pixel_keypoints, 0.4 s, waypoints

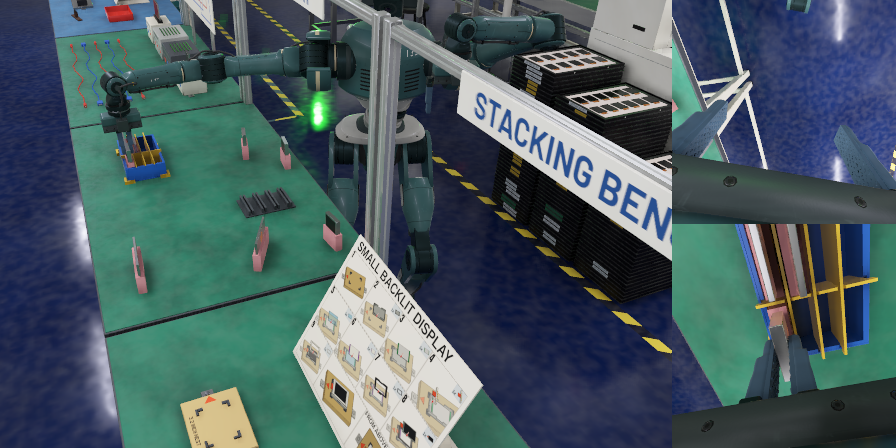R -637 -228 1914, 1 83 55, 92 -22 32, 11. L 301 -303 1636, 0 83 55, 100 -1 3, 110. Base. Camera 960, 0 -83 -55

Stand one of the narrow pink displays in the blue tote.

R285338503289393504296391502 B500500500
